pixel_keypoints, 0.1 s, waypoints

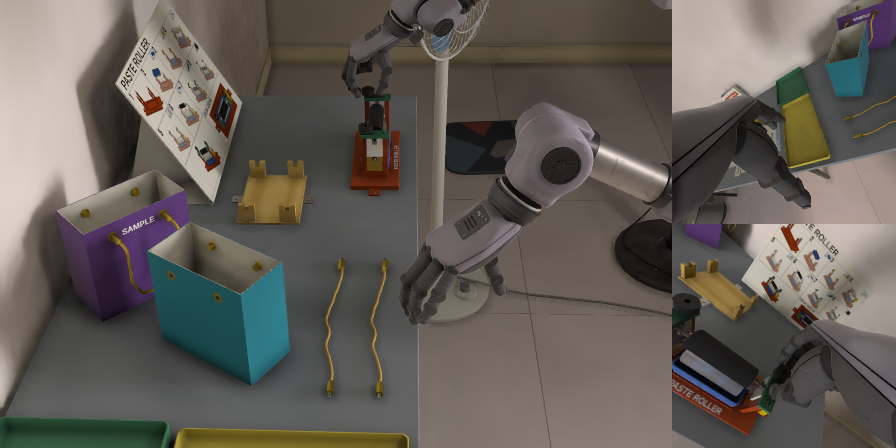R 68 -279 1995, 4 81 58, -100 2 3, 30, tips 15 25 125, 22 69 125, 5 70 125, -11 40 66, -27 38 59. L 147 87 1187, 3 82 57, 98 -14 14, 96, tips 15 12 123, 26 -105 124, 5 -106 125, -16 -106 122, -40 -102 103. Base. Camera 1041, -3 -82 -57

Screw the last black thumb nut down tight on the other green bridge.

R530219501544295503518301497t500500499i500500500m500500500r500500500l500500500 L621483500661592500572612500 B500500500
